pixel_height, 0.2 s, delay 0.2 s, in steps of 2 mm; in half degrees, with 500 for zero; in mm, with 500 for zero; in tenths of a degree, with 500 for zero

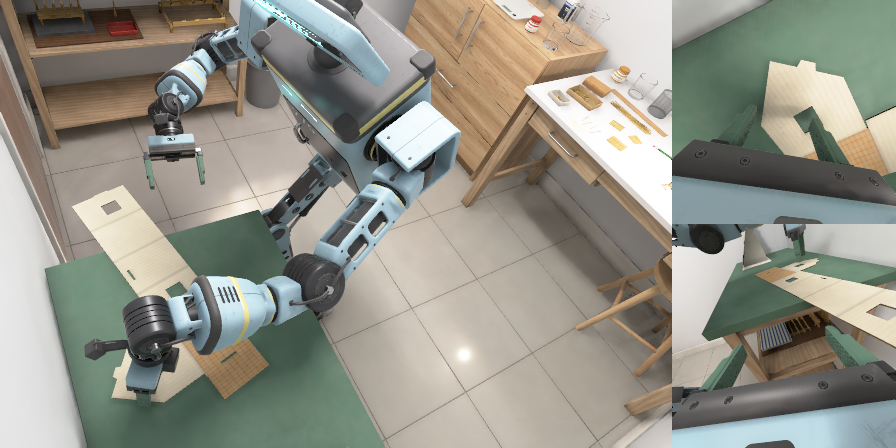R -199 938 795, 31 29 -91, -95 0 -32, 110. L -147 928 298, -5 100 -7, 6 8 100, 74. Base. Camera 1759, 17 78 60, 98 -22 0

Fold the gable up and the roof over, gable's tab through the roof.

R176180410 L151378415501498500500 B500500500
